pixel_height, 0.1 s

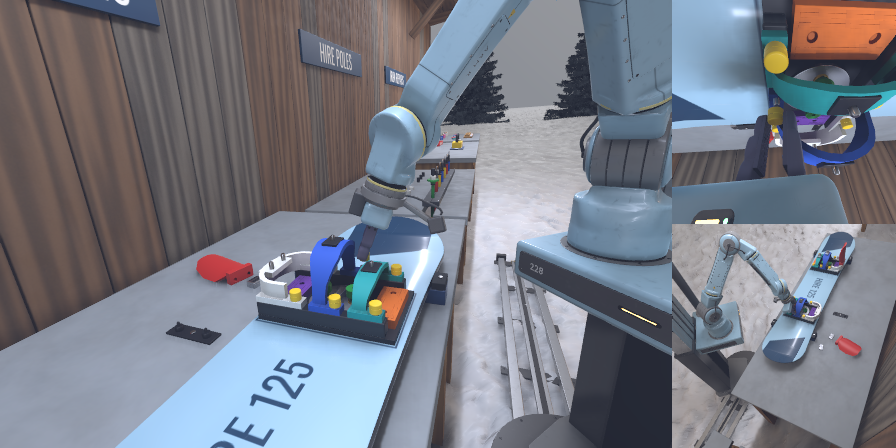R 31 209 508, -34 94 6, -15 1 -99, 15. Base. Camera 325, -2 30 95, 100 7 0

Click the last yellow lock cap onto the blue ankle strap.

R361254110500500501493 B500500500
